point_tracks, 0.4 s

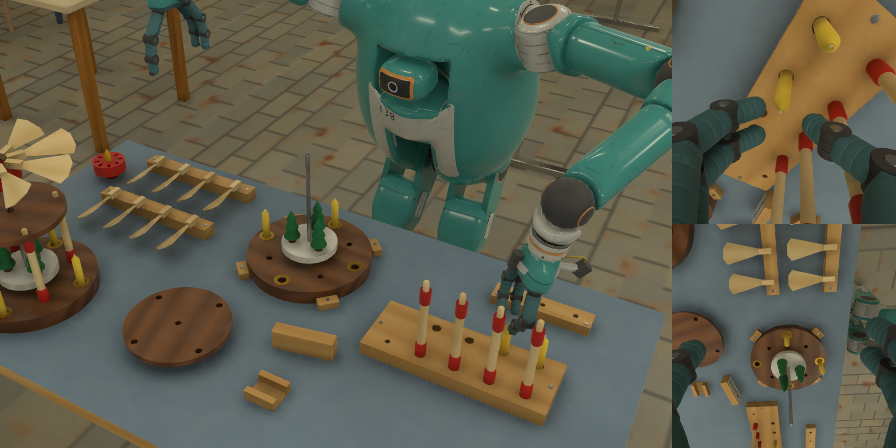R -287 -310 1385, 4 82 58, 49 -52 70, 115, tips 0 -67 146, 12 65 146, -12 65 147. L 280 146 1216, -18 75 63, 0 65 -76, 26, tips 0 22 145, 12 -21 146, -12 -21 146. Base. Camera 1709, 0 -81 -59
0: (165.7, -13.9, 1.316)
1: (152.0, 65.7, 1.338)
2: (199.4, 38.9, 1.433)
3: (0.000, -0.067, 0.146)
4: (0.012, 0.065, 0.146)
5: (-0.012, 0.065, 0.147)
10: (537.7, 260.8, 1.140)
11: (513.6, 325.8, 1.198)
12: (508.7, 304.7, 1.233)
13: (0.000, 0.022, 0.145)
14: (0.012, -0.021, 0.146)
15: (-0.012, -0.021, 0.146)
base: (0.000, 0.000, 0.000)

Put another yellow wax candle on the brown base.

0: (165.5, -13.8, 1.316)
1: (151.7, 66.0, 1.338)
2: (199.4, 38.9, 1.433)
3: (0.000, -0.068, 0.146)
5: (-0.012, 0.065, 0.146)
10: (532.7, 276.9, 1.159)
11: (510.0, 340.2, 1.218)
12: (505.1, 318.8, 1.253)
